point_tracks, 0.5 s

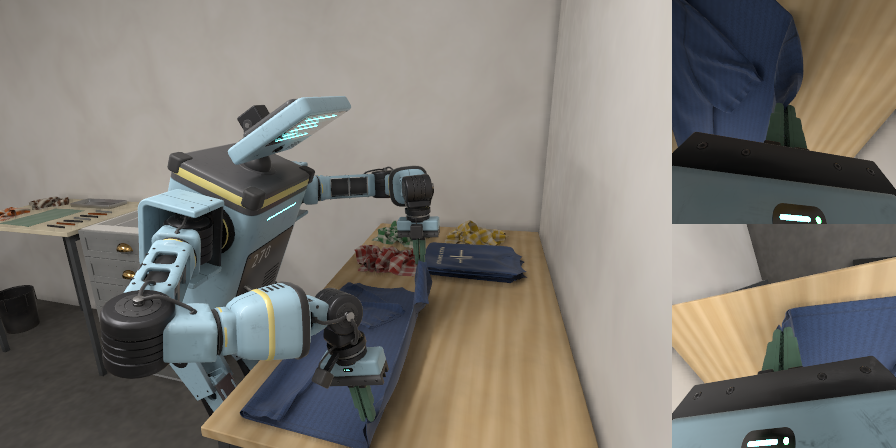R 57 345 764, 27 94 20, -91 17 38, 3. L 240 100 1189, 10 96 27, 94 -1 -33, 3. Base. Camera 1448, -5 -96 -29
0: (349.1, 354.1, 0.739)
1: (372.0, 411.5, 0.760)
2: (360.5, 411.5, 0.768)
10: (417.1, 217.8, 1.156)
11: (423.3, 258.3, 1.185)
12: (415.0, 258.1, 1.192)
base: (0.000, 0.000, 0.000)

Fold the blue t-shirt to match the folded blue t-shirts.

0: (331.6, 354.7, 0.753)
1: (358.2, 410.7, 0.770)
2: (348.0, 411.4, 0.778)
10: (390.8, 219.4, 1.182)
11: (397.5, 259.0, 1.211)
12: (390.4, 258.9, 1.218)
